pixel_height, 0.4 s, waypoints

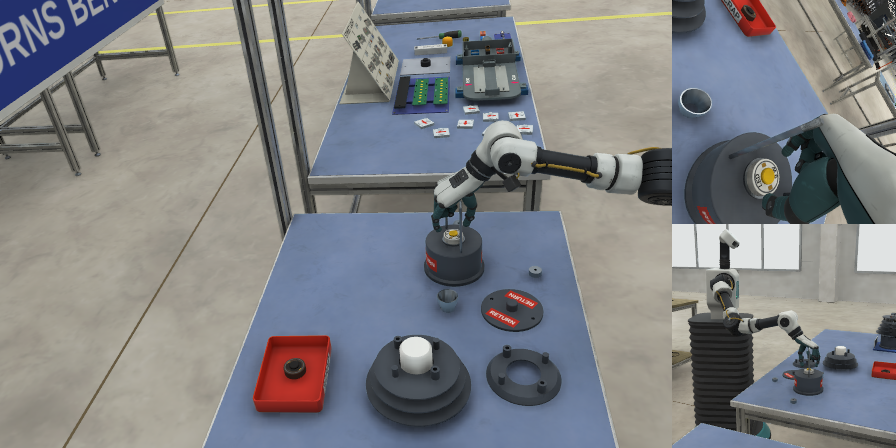R 168 799 1140, -3 99 17, -99 0 -17, 31, tips 15 15 124, 15 79 125, 6 44 74, -10 40 66, -22 39 60. Base. Camera 923, -7 56 83, 99 12 0

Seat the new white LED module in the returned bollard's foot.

R452227114500501501504t500497500i500502500m500500500r500500500l500500500 B500500500
